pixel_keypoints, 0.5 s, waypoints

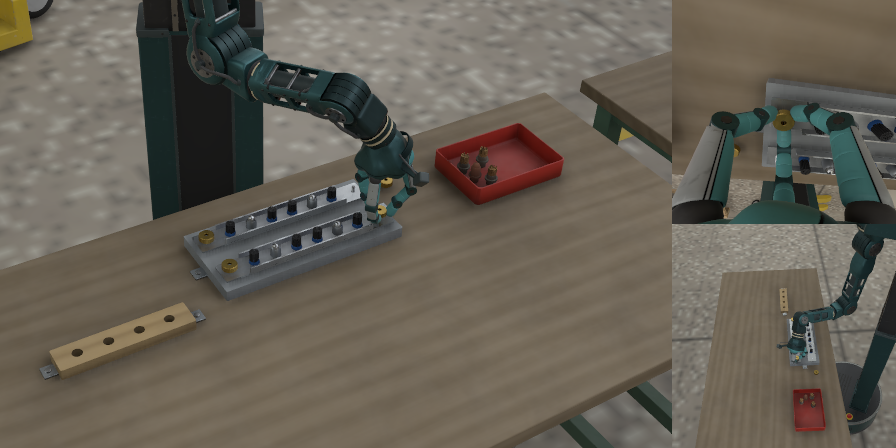R 75 -25 1931, -4 78 63, -99 7 -15, 19, tips 0 -17 152, 15 9 152, -15 9 152. Base. Camera 1229, 4 -78 -63

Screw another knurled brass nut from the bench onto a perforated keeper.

R547392500554474501530479499t500497500i501501500m498502500 B500500500
